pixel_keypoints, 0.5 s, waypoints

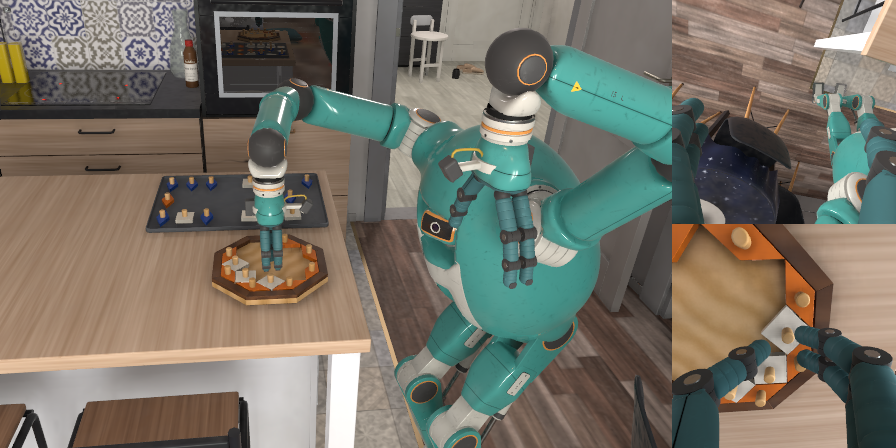R -130 71 1169, -2 90 44, 15 43 -89, 21, tips 0 -20 145, 12 17 146, -12 18 147. L 194 26 758, -3 88 48, -34 -46 82, 126, tips 0 75 145, 12 -74 147, -12 -74 147. Base. Camera 702, 3 -88 -48

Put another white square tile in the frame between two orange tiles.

R446409630442477623452489628t500499500i500502500m500501500 L663400500 B500500500
